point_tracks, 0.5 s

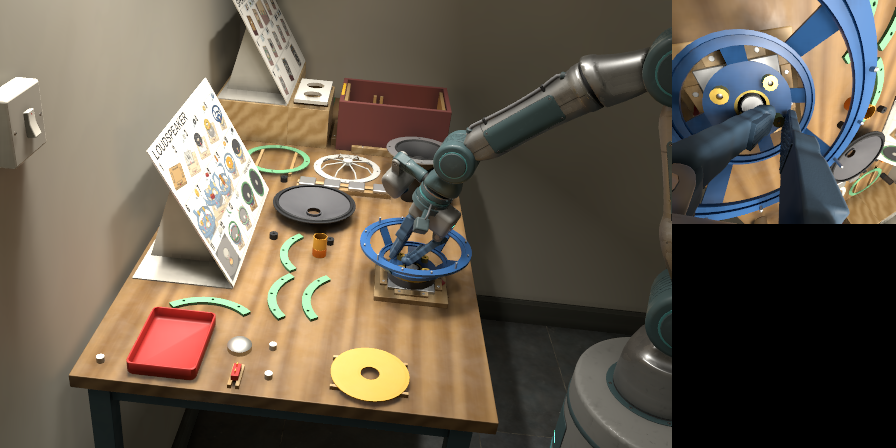R 123 56 1379, -37 70 61, -76 -60 23, 13. Base. Camera 762, 8 -87 -49
0: (425.0, 208.0, 1.305)
1: (404.5, 256.8, 1.375)
2: (391.3, 246.6, 1.382)
base: (0.000, 0.000, 0.000)

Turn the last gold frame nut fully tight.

0: (420.5, 213.7, 1.298)
1: (402.1, 258.6, 1.377)
2: (396.3, 251.1, 1.387)
base: (0.000, 0.000, 0.001)
